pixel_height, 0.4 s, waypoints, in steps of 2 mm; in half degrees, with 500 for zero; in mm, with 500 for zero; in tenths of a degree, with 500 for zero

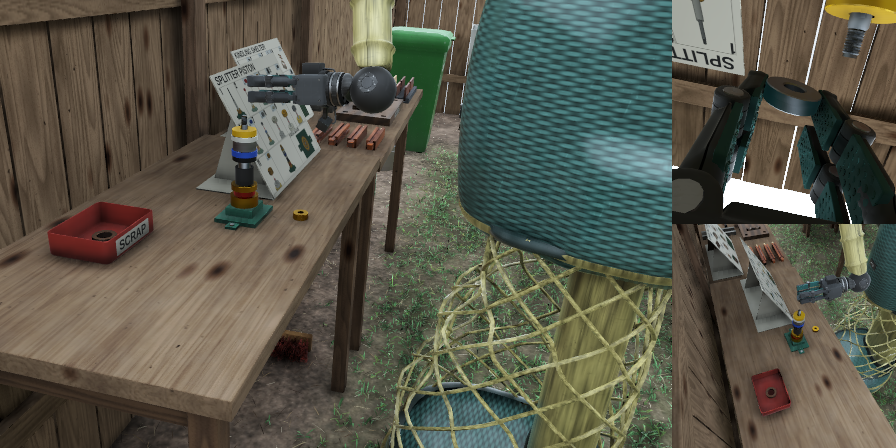R -133 238 1197, -93 11 34, -35 -11 -93, 36. Base. Camera 1304, 2 40 92, 100 -6 0

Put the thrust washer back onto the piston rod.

R246095528515490509491 B500500500
